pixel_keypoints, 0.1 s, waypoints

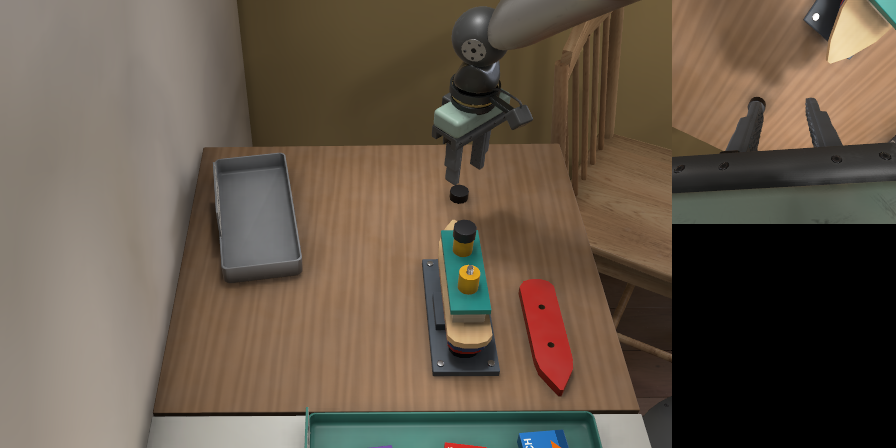R 193 -85 1251, 1 72 69, -76 46 -46, 44. Base. Camera 929, -2 -72 -69

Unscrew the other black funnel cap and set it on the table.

R634321451648425440604422468 B500500500
